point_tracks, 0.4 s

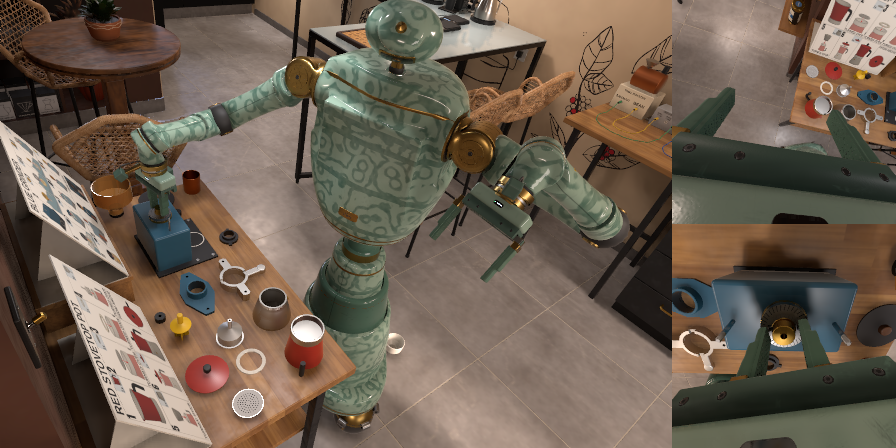R -482 -46 1276, -13 76 63, -78 -48 41, 35. L 224 53 838, -63 77 13, -63 -59 51, 110. Base. Camera 1005, 14 -76 -63
0: (153.4, 169.4, 1.200)
1: (164.5, 210.9, 1.265)
2: (152.1, 201.6, 1.287)
10: (505.0, 200.6, 0.823)
11: (433.4, 230.9, 0.871)
12: (488.8, 276.3, 0.805)
base: (0.000, 0.000, 0.000)

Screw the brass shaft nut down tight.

0: (153.4, 169.4, 1.200)
1: (167.4, 208.8, 1.273)
2: (149.0, 203.6, 1.278)
10: (505.1, 200.6, 0.823)
11: (433.5, 230.8, 0.871)
12: (488.9, 276.3, 0.805)
